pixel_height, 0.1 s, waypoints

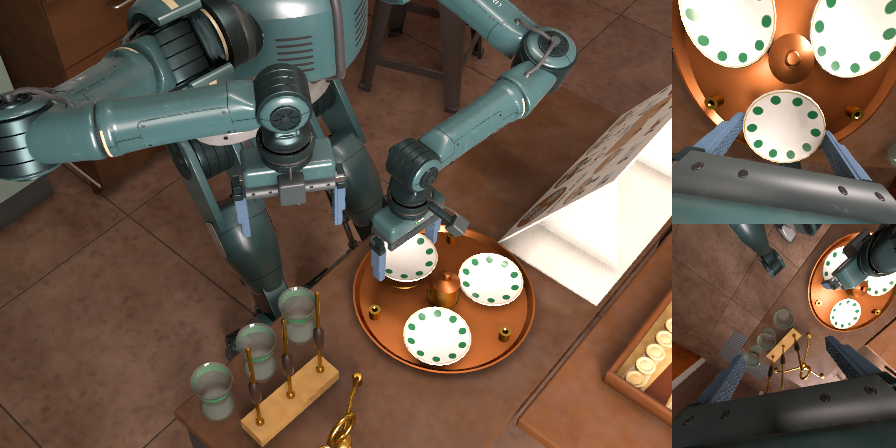R -64 837 708, 0 100 -1, 99 0 17, 110. L 104 1072 833, 0 100 1, -77 1 -64, 104. Base. Camera 1119, -1 77 64, 100 1 0

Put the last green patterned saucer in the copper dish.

R291218282 L402262021501500501497 B499500500
